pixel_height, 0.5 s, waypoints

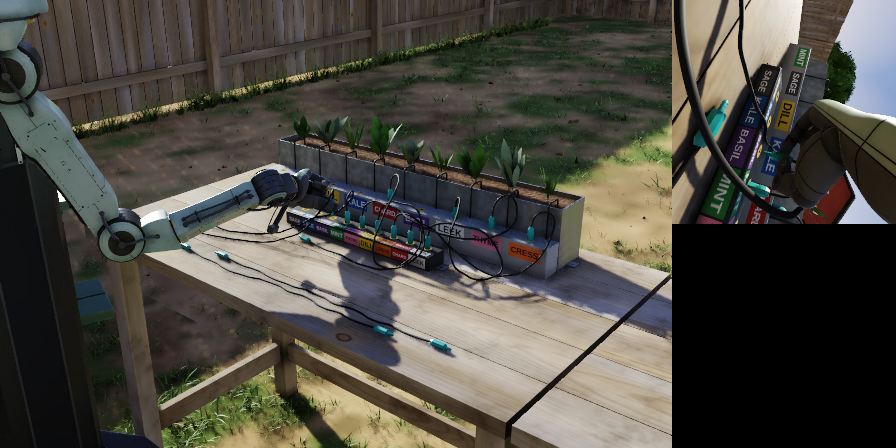R -21 685 1793, 84 45 30, -30 -7 95, 0, tips 21 40 129, 25 66 132, 8 54 75, -13 52 67. Base. Camera 760, -1 38 92, 100 3 0

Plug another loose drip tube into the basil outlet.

R334207063501500498499t502513494i502487492m500500500r500500500 B500500500
